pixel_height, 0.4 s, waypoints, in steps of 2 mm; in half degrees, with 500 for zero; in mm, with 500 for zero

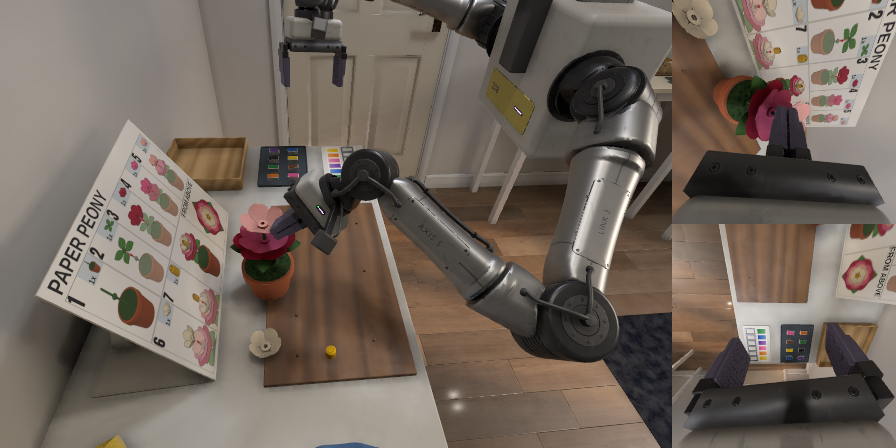R -35 285 722, -2 98 -20, -95 -8 -30, 94. L -72 418 442, -79 62 -3, -60 -76 26, 1. Camera 1441, 3 68 73, 100 -4 0

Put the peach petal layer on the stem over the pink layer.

L281230506500502500499
